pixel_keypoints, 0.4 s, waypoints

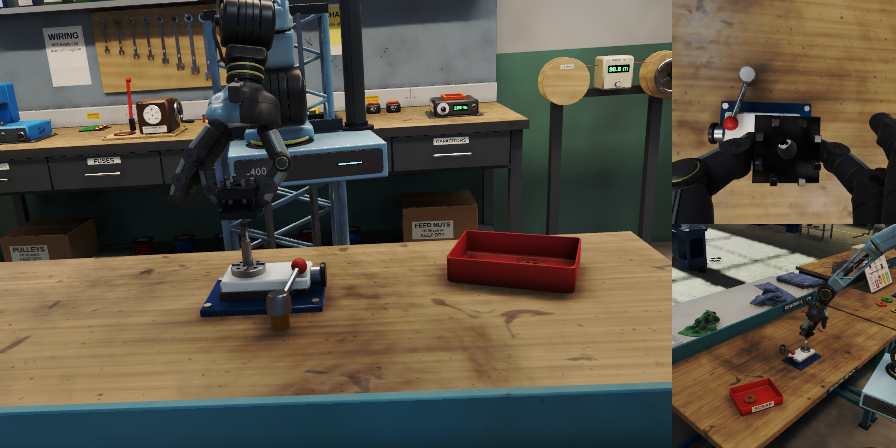R -148 -45 992, -2 100 -9, -100 -1 6, 40, tips 0 -33 175, 30 94 176, 0 30 178, -30 108 170. Base. Camera 410, -6 -95 -29

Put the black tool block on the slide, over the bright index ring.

R408347501420459503392459502t500528490i500500500m500457480r500500500 B500500500
